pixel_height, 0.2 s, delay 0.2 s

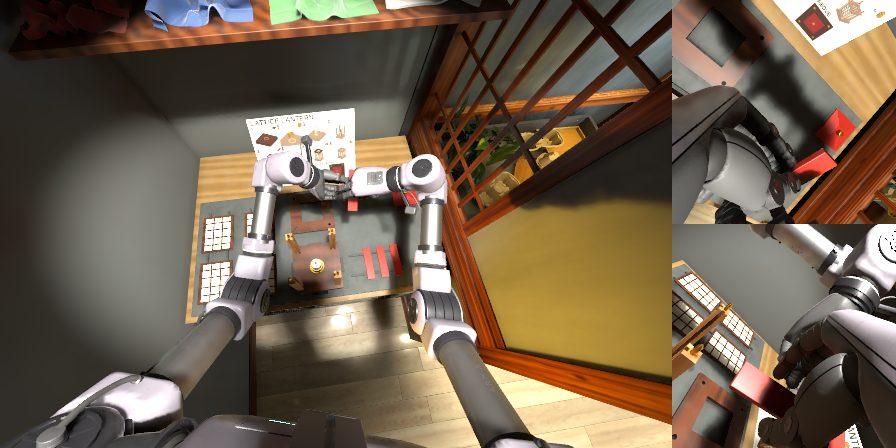R 52 616 329, -30 92 24, -95 -29 -7, 38, tips 15 19 124, 23 72 126, 5 72 126, -12 42 58, -28 40 52. L 39 610 372, 95 30 7, 31 -92 -23, 0, tips 15 -37 123, 21 -52 125, 5 -53 125, -12 -42 56, -28 -39 51. Base. Camera 949, 0 93 36, 100 0 0

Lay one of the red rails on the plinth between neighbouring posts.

R358212339475499503514t500495500i501507499m500508499r500498508l500498507 L348182337500500500501t504472487i499517492m500514492r500500501l500500501 B500500500
